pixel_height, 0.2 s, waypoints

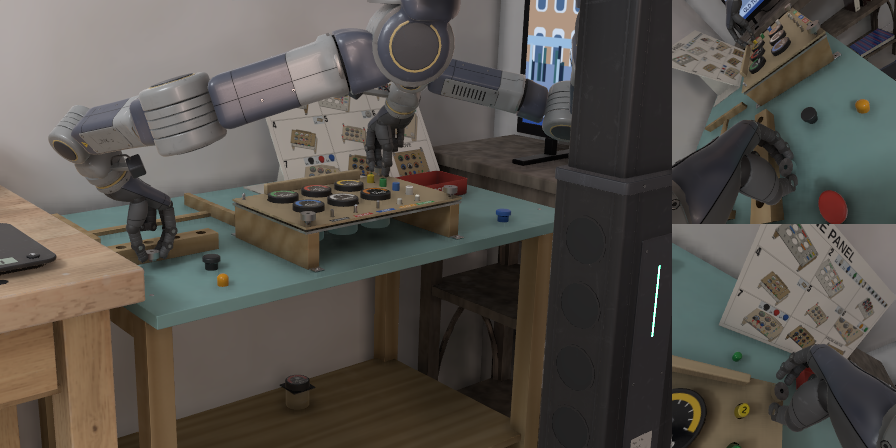R 93 407 1844, 0 100 0, -31 0 95, 33, tips 15 23 125, 24 71 126, 6 71 125, -10 41 66, -21 39 59. L -298 470 1476, 0 100 0, -66 0 -75, 19, tips 15 -29 124, 24 -63 125, 6 -64 126, -10 -40 64, -21 -39 57. Base. Camera 500, 0 27 96, 100 -1 0

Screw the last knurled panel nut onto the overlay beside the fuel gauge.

R380166093500500500499t500500500i500499500m500500500l500500500 L158232057500488500485t500493498i500503499m500505498r500500497l501500497 B500500500
